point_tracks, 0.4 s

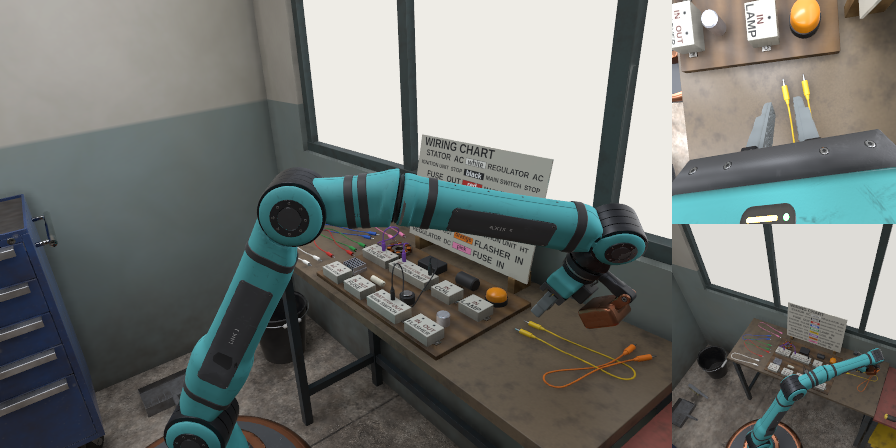R 420 168 969, -24 67 70, 77 -32 56, 26. Base. Camera 658, -10 -92 -39
0: (577.0, 269.9, 0.884)
1: (536.1, 310.3, 0.956)
2: (547.8, 301.0, 0.981)
base: (0.000, 0.000, 0.000)

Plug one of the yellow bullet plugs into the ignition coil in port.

0: (565.1, 298.3, 0.923)
1: (522.9, 331.3, 0.999)
2: (534.5, 321.9, 1.024)
